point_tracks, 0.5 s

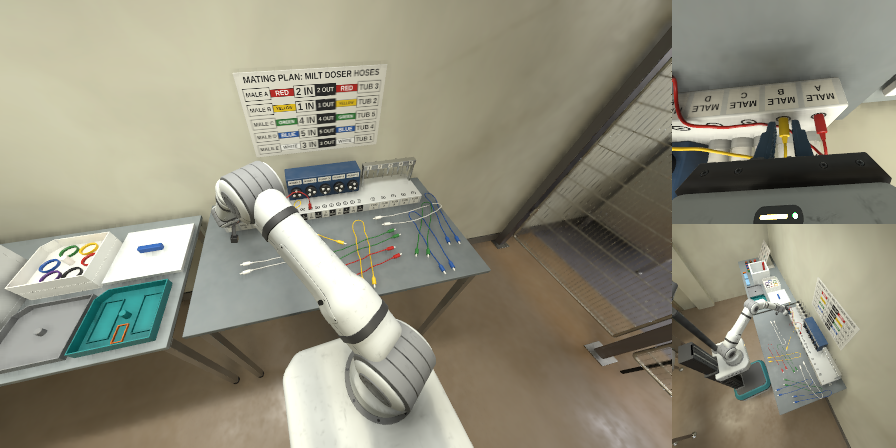R -399 -33 957, -16 -1 99, -98 15 -16, 21. Base. Head -17 47. Camera 747, 0 -68 -73
0: (233.6, 214.6, 0.838)
1: (246.6, 214.5, 0.960)
2: (236.5, 216.0, 0.953)
base: (0.000, 0.000, 0.000)
head: (-0.299, 0.821)

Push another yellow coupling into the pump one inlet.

0: (231.3, 214.7, 0.810)
1: (245.8, 214.5, 0.933)
2: (233.8, 216.2, 0.925)
head: (-0.298, 0.818)
